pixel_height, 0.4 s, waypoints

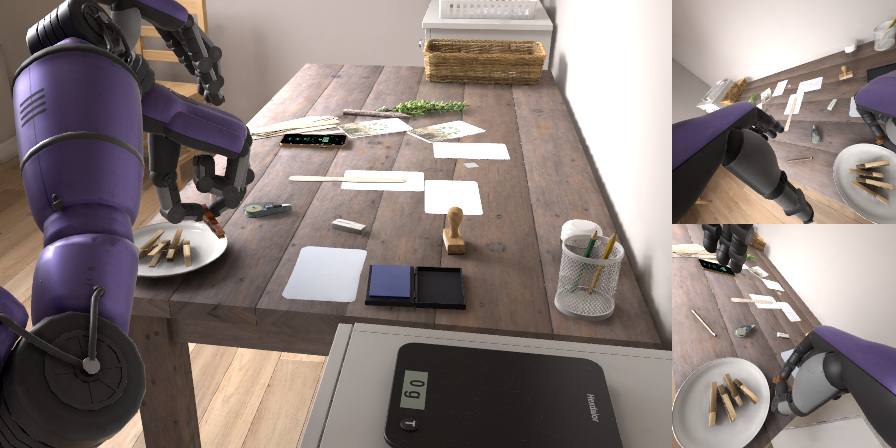R -206 456 991, 0 100 4, 90 -2 44, 0, tips 29 64 195, 32 96 198, 11 79 109, -17 74 98, -39 73 89. L -309 326 1196, 0 100 0, -82 0 -57, 168, tips 26 19 216, 37 -183 218, 7 -183 219, -22 -184 213, -49 -181 180. Camera 551, -1 43 90, 100 1 0

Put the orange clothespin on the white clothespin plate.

R114220081500467504500t501505499i501495497m500500500r500500500l501500500 L161100226500500500500
